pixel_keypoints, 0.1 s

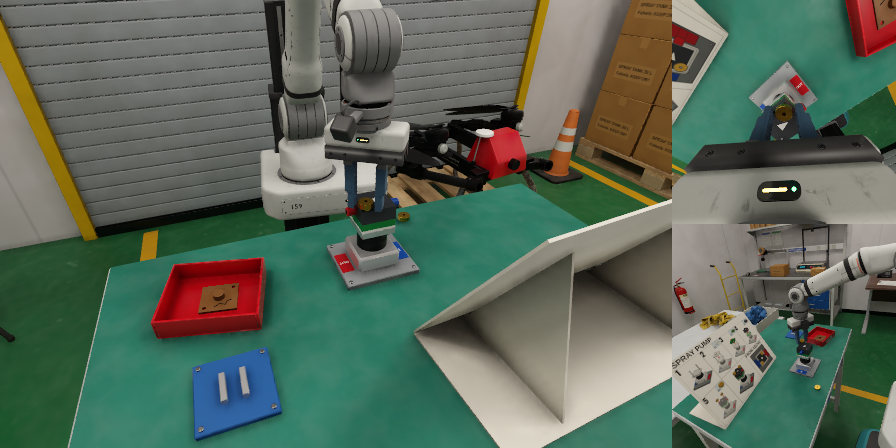R 46 -36 601, 3 84 55, -95 -14 27, 31. Camera 445, -3 -83 -55

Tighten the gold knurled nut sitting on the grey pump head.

R530350501541464511517464489
